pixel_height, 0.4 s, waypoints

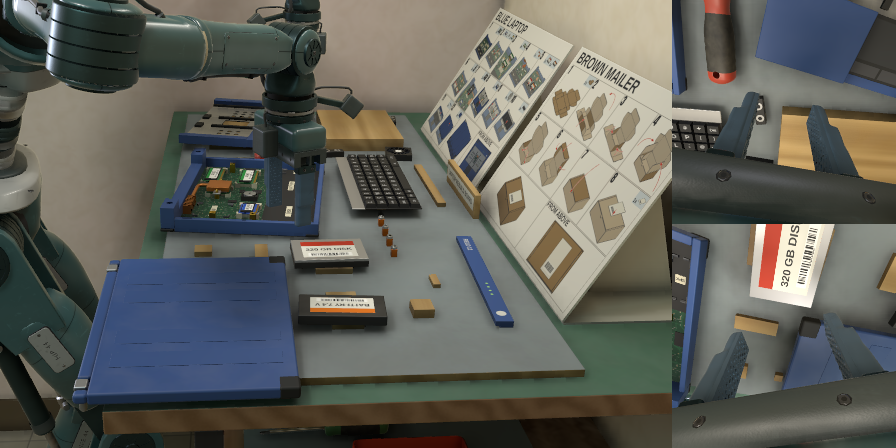R -50 410 1081, 0 100 1, 53 1 -85, 68. L -53 383 1605, 0 100 0, 4 0 100, 44. Base. Camera 506, 1 37 93, 100 -3 0

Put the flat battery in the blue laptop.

R338262083499557500500 L300093123 B500500500
